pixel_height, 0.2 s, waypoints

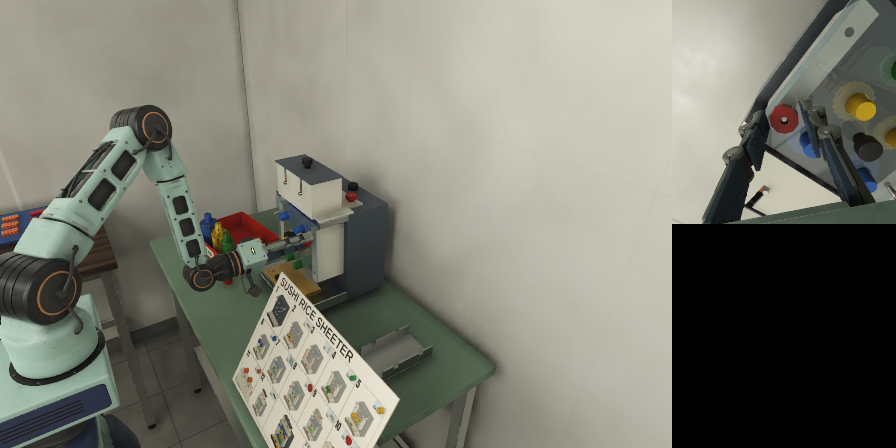R -88 601 1006, 84 0 54, -33 80 51, 40. Base. Camera 841, 0 48 88, 100 0 0

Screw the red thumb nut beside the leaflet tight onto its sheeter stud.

R302241240452500469500
